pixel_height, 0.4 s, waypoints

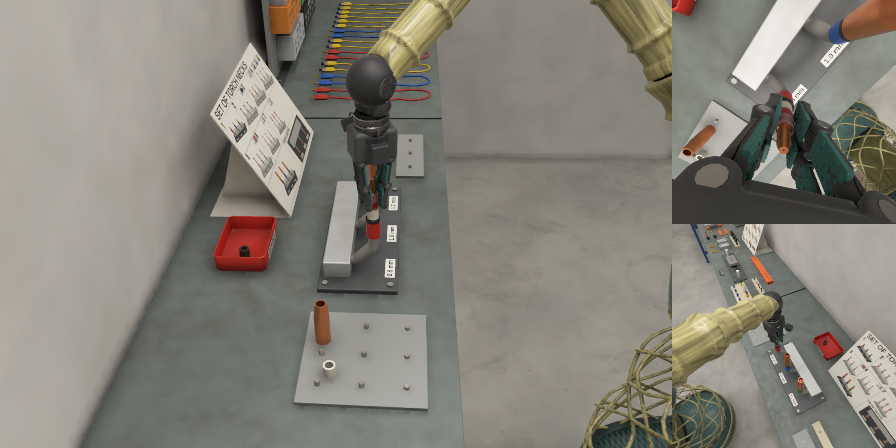R 38 692 1069, 0 100 0, 96 0 28, 16. Base. Camera 879, -3 58 82, 100 5 0

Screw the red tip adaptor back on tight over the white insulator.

R372195187500574500484 B500500500
